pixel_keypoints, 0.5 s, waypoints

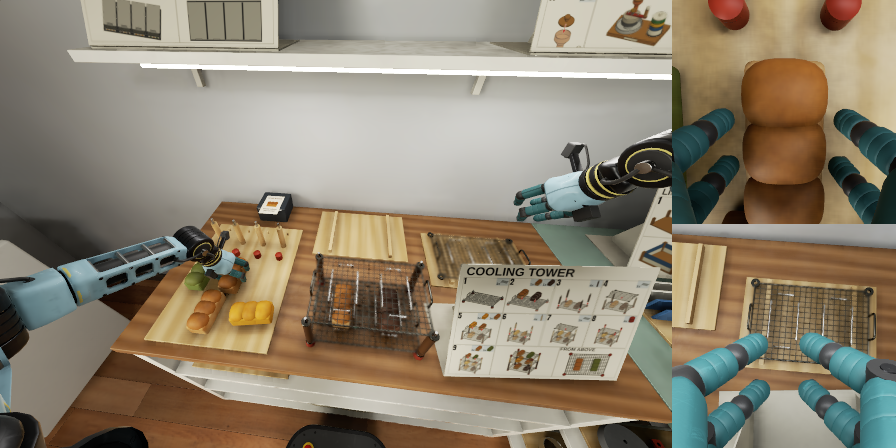R 434 -33 501, 2 24 97, 100 1 -2, 20, tips 18 -18 131, 19 18 131, -19 18 131, -19 -18 131. L -335 158 727, 3 50 86, 99 7 -8, 64, tips 19 40 131, 19 -40 131, -19 -40 131, -19 40 131. Base. Head 6 44. Camera 1514, 0 -72 -70

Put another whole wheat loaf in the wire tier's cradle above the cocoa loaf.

R748445500680477500703477500t500500500i500500500m500500500r500500500 L378551501407573501386569500t500494500i500505500m500505500r500495500 B500500500 E500500
